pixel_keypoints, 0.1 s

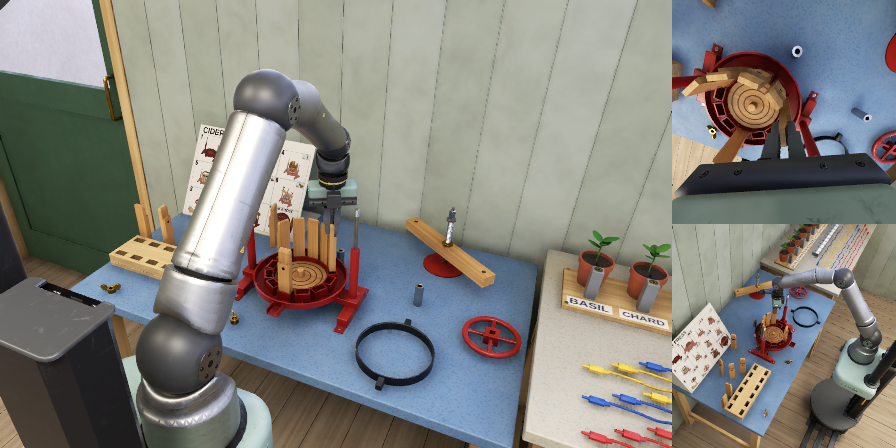R -11 10 1216, -2 86 51, 99 -4 11, 9. Base. Camera 832, 2 -86 -51

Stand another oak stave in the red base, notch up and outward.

R495442503491508503499508502 B500500500
